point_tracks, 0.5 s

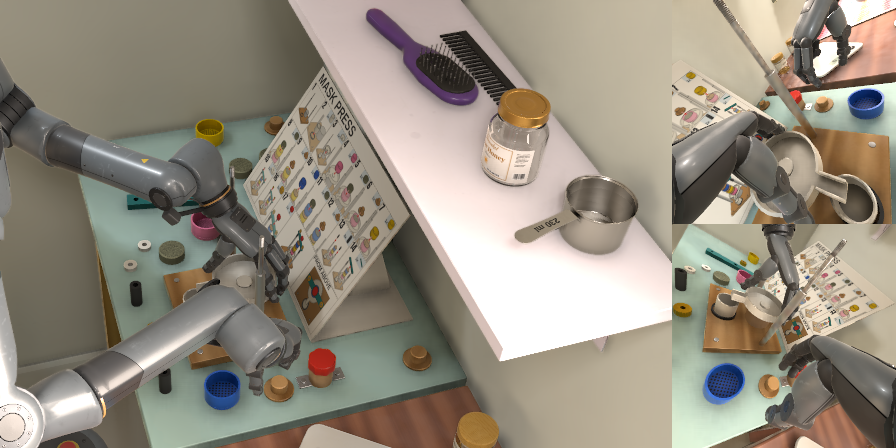R -107 227 1606, -8 72 69, 36 -62 70, 54, tips 16 11 123, 27 82 125, 6 82 125, -13 40 67. L -156 96 1752, -10 77 63, -92 -31 23, 96, tips 18 20 119, 29 -109 122, 6 -108 124, -18 -102 121. Base. Camera 1350, 8 -73 -68
0: (268.8, 318.2, 1.523)
1: (256.3, 386.6, 1.580)
2: (275.6, 352.2, 1.632)
3: (0.016, 0.011, 0.123)
4: (0.027, 0.082, 0.125)
5: (0.006, 0.082, 0.125)
6: (-0.013, 0.040, 0.067)
10: (246.3, 225.2, 1.676)
11: (212.5, 268.4, 1.766)
12: (274.1, 290.4, 1.739)
13: (0.018, 0.020, 0.119)
14: (0.029, -0.109, 0.122)
15: (0.006, -0.108, 0.124)
16: (-0.018, -0.102, 0.121)
base: (0.000, 0.000, 0.000)

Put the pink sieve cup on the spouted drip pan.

0: (268.9, 318.3, 1.523)
1: (256.4, 386.7, 1.580)
2: (275.7, 352.2, 1.632)
3: (0.017, 0.011, 0.123)
10: (246.5, 217.9, 1.667)
11: (212.3, 261.5, 1.756)
12: (274.2, 283.7, 1.730)
13: (0.016, 0.025, 0.115)
14: (0.030, -0.118, 0.116)
15: (0.006, -0.117, 0.119)
16: (-0.019, -0.116, 0.116)
